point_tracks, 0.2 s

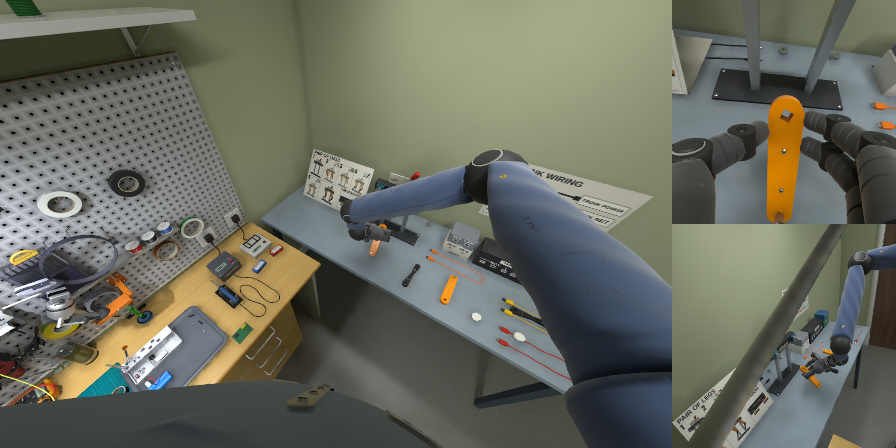R 213 36 1088, 48 4 87, 81 36 -46, 32, tips 0 -26 176, 15 28 178, -15 28 177. Base. Camera 959, 0 -68 -73
0: (370.4, 230.2, 0.983)
1: (374.2, 228.5, 1.100)
2: (383.8, 232.4, 1.076)
3: (0.000, -0.026, 0.176)
4: (0.015, 0.028, 0.178)
5: (-0.015, 0.028, 0.177)
base: (0.000, 0.000, 0.000)

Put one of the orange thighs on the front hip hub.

0: (368.6, 230.0, 0.990)
1: (374.8, 225.1, 1.100)
2: (381.8, 227.5, 1.083)
3: (0.000, 0.002, 0.164)
4: (0.015, 0.002, 0.168)
5: (-0.015, 0.003, 0.168)
